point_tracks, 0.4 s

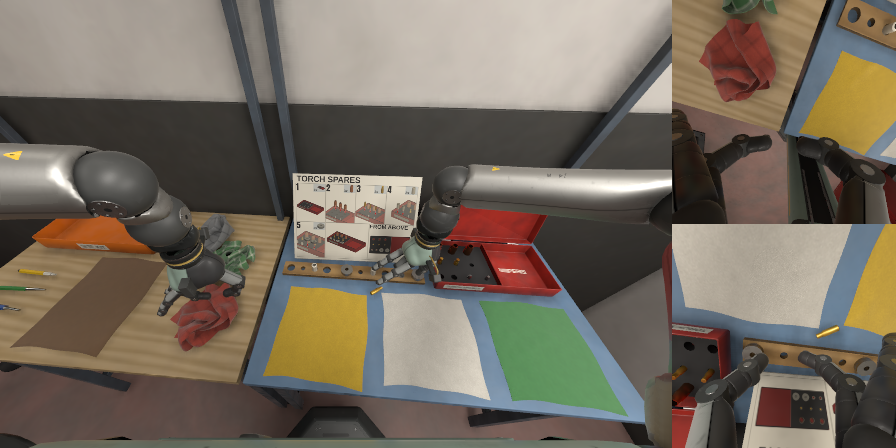R 217 141 651, -2 68 73, -99 10 -12, 34, tips 0 -27 145, 23 103 129, 0 25 147, -23 102 129. L -258 159 491, -1 71 71, 99 -11 12, 25, tips 0 22 129, 23 -103 129, 0 -20 130, -23 -101 130. Base. Head 0 45. Camera 669, 0 -70 -71
0: (422.1, 246.3, 0.563)
1: (418.4, 270.3, 0.654)
2: (400.7, 272.6, 0.648)
3: (0.000, -0.027, 0.145)
4: (0.023, 0.103, 0.129)
5: (0.000, 0.025, 0.147)
6: (-0.023, 0.102, 0.129)
10: (193.3, 263.9, 0.406)
11: (228.0, 294.0, 0.494)
12: (206.7, 297.0, 0.488)
13: (0.000, 0.022, 0.129)
14: (0.023, -0.103, 0.129)
15: (0.000, -0.020, 0.130)
16: (-0.023, -0.101, 0.130)
base: (0.000, 0.000, 0.000)
head: (0.000, 0.785)

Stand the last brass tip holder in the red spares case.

0: (425.5, 245.7, 0.564)
1: (419.0, 272.5, 0.649)
2: (403.6, 272.5, 0.646)
3: (0.000, -0.024, 0.145)
4: (0.023, 0.103, 0.130)
5: (0.000, 0.021, 0.147)
10: (208.6, 262.8, 0.416)
11: (239.3, 291.5, 0.505)
12: (219.6, 296.8, 0.496)
13: (0.000, 0.021, 0.129)
15: (0.000, -0.019, 0.131)
16: (-0.023, -0.103, 0.129)
